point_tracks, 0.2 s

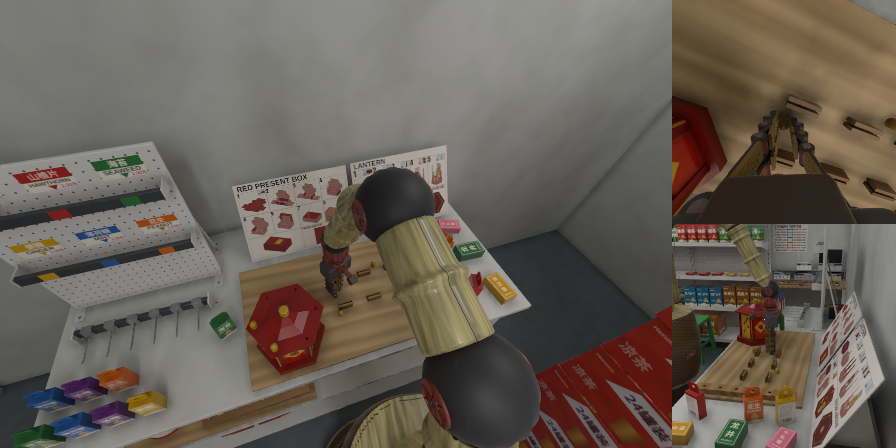R -2 226 1012, 0 66 75, 76 -49 44, 16. Camera 945, 0 -66 -75
0: (334.6, 269.1, 0.922)
1: (330.6, 290.9, 1.005)
2: (338.4, 284.8, 1.020)

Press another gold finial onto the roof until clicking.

0: (334.6, 269.1, 0.923)
1: (331.4, 290.2, 1.006)
2: (337.6, 285.4, 1.019)
